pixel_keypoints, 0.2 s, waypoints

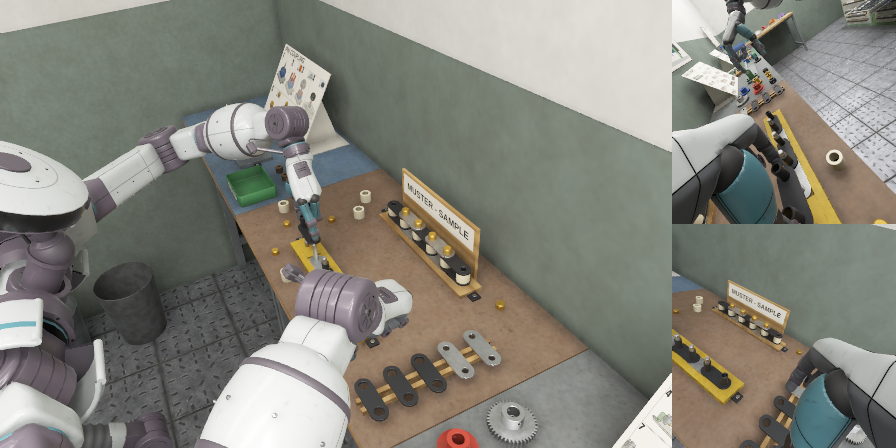R 64 188 879, -6 68 73, 77 -43 47, 54, tips 22 7 153, 21 108 155, 9 54 93. L -69 1 1284, 10 81 57, -39 -50 77, 52, tips 22 -8 153, 22 -105 155, 9 -56 79. Base. Camera 1693, -10 -81 -58

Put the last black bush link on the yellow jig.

R545603500521680502551648499t500500500m500500500 L463439499467491495475509504t500489500i501510500m500500500 B500500500
